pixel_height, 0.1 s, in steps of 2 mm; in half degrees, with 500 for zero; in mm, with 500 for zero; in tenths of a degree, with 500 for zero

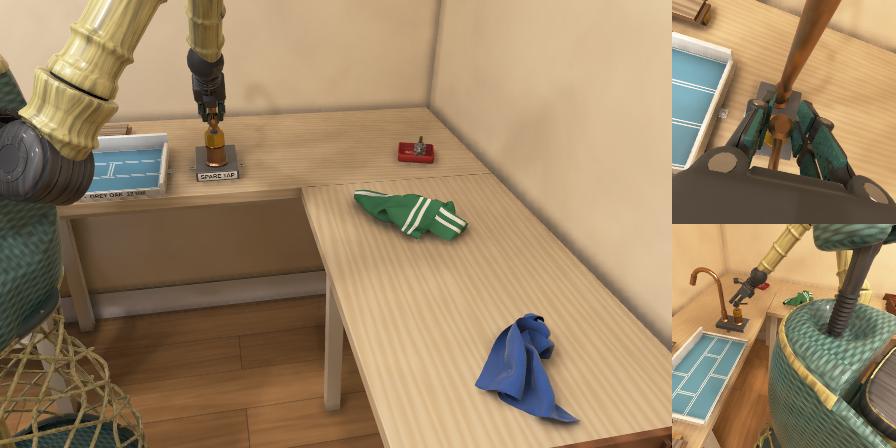R -328 558 1514, -11 77 63, 98 -1 19, 30. Base. Camera 1604, 1 52 86, 100 -3 0

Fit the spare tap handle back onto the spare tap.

R211113519500500500470 B500500500
